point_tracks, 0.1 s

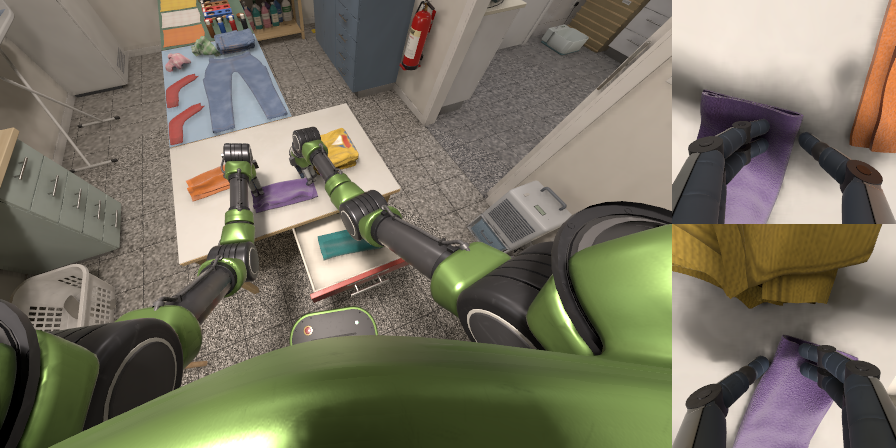R -127 -193 945, 7 54 84, 68 59 -44, 32, tips 0 -25 146, 12 24 146, -12 24 146. L -324 -144 923, 5 54 84, -44 -74 51, 32, tips 0 25 145, 12 -24 147, -12 -24 147. Base. Head -9 63. Camera 1599, 0 -45 -89
0: (299.1, 154.5, 0.844)
1: (301.1, 174.1, 0.956)
2: (308.8, 180.3, 0.933)
3: (0.000, -0.025, 0.146)
4: (0.012, 0.024, 0.146)
5: (-0.012, 0.024, 0.146)
10: (245.0, 165.9, 0.823)
11: (254.7, 183.9, 0.936)
12: (258.0, 192.1, 0.910)
13: (0.000, 0.025, 0.145)
14: (0.012, -0.024, 0.147)
15: (-0.012, -0.024, 0.147)
base: (0.000, 0.000, 0.000)
head: (-0.152, 1.100)

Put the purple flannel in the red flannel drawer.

0: (299.3, 154.9, 0.846)
1: (301.2, 174.3, 0.958)
2: (308.9, 180.6, 0.935)
5: (-0.012, 0.025, 0.147)
10: (245.3, 166.4, 0.825)
11: (254.9, 184.1, 0.939)
12: (258.3, 192.7, 0.911)
13: (0.000, 0.026, 0.146)
15: (-0.012, -0.025, 0.147)
